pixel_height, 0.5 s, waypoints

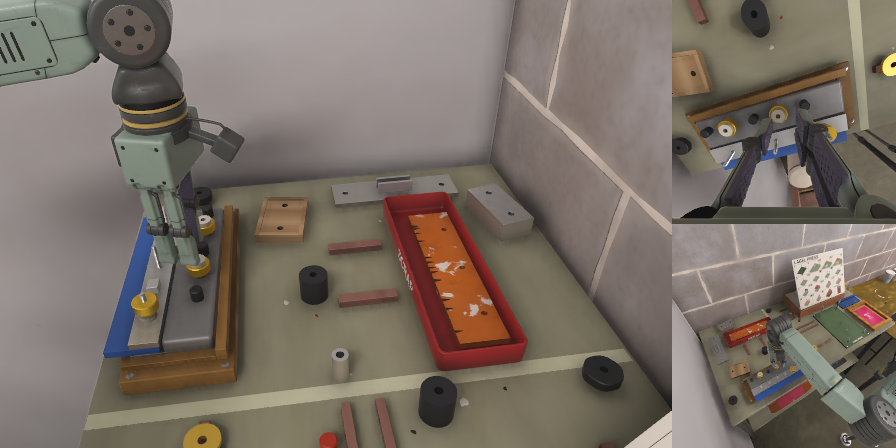R -184 377 497, 0 100 0, -18 0 -98, 29. Base. Camera 484, -2 59 81, 100 3 0

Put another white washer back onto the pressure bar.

R191239099500465500500 B500500500
